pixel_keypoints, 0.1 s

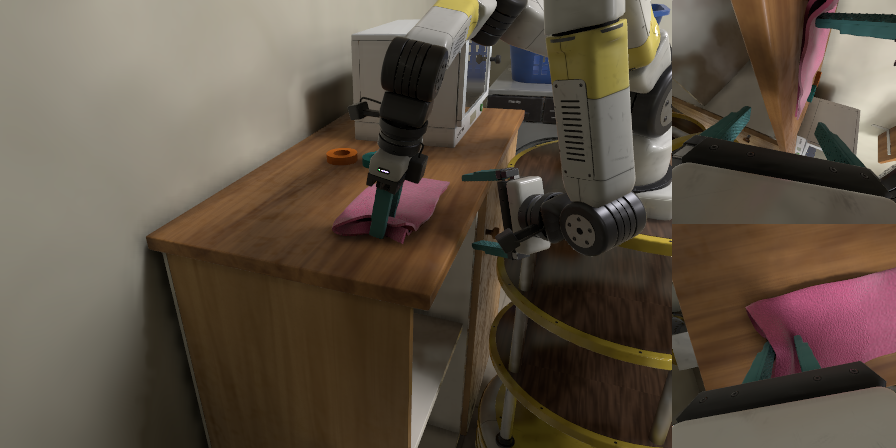R 78 -2 838, -11 79 60, 42 -51 75, 36. L 245 -22 882, -35 -7 94, -18 -97 -14, 110. Camera 1306, -5 -89 -45

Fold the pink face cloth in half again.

R558404500540509504550487496 L686485500
